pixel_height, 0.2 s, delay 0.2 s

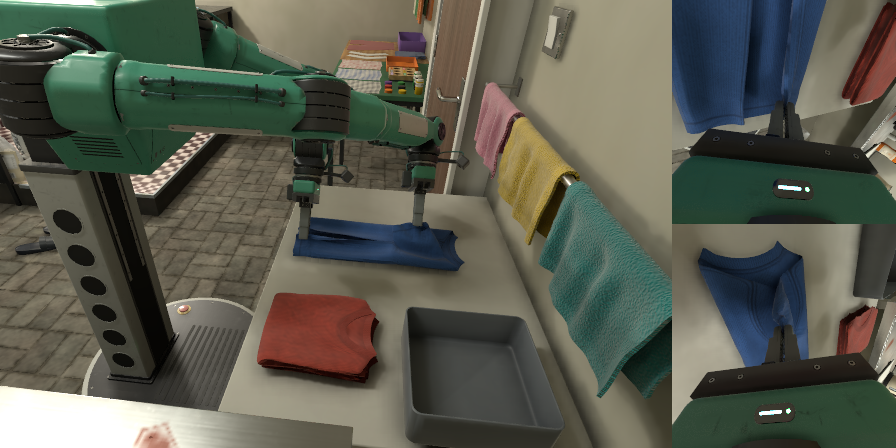R 203 503 784, -7 83 -56, -9 -56 -82, 3. L -61 535 767, -5 85 -52, -9 -53 -85, 4. Base. Camera 571, 1 55 84, 100 -3 0

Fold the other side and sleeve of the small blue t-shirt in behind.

R415226044491500501503 L303235028491500501496 B500500500
